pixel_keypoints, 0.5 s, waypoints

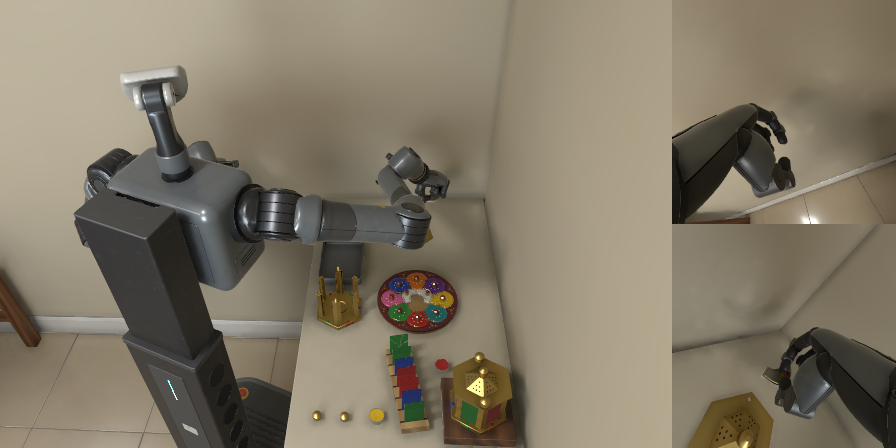R 290 -76 1797, 7 74 67, 89 -35 30, 0, tips 17 35 107, 25 57 109, 6 45 64, -14 42 56. L -354 -118 1852, 6 74 67, 7 67 -74, 9, tips 17 -28 107, 26 -64 109, 6 -44 75, -13 -41 66. Base. Camera 2050, -6 -74 -67

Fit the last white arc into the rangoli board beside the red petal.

R620452432614501435619498436t502510495i499490494m500500500r500500500 L380396500387446502387439498t500500500i500500500m500500500r500500499 B500500500
